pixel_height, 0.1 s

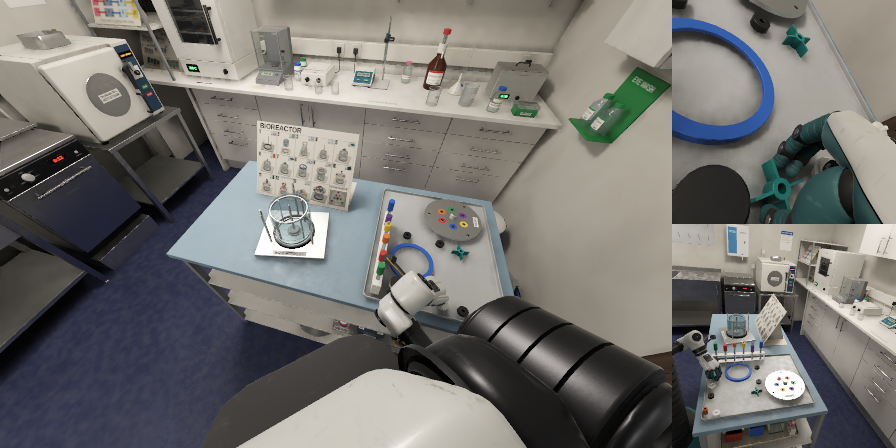R 252 665 266, 0 100 0, 87 0 49, 32, tips 15 23 125, 24 70 125, 6 70 125, -10 40 66, -22 40 59. Base. Head -25 50. Camera 688, 0 77 64, 100 0 0

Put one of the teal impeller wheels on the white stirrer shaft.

R418297022500500500492t500504500i500495500m500495500l500500499 E501500
